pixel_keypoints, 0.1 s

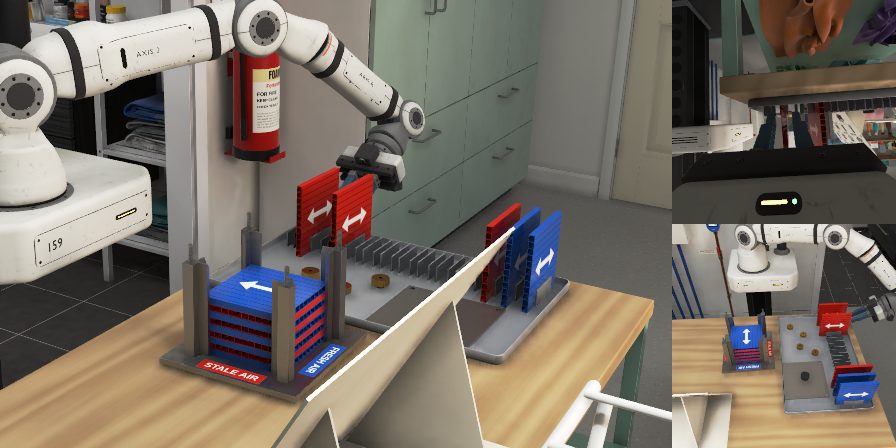R 19 -30 1792, -45 71 -53, 87 21 -46, 23. Base. Camera 643, 3 -94 -35

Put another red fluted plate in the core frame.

R539404499498471499520478499
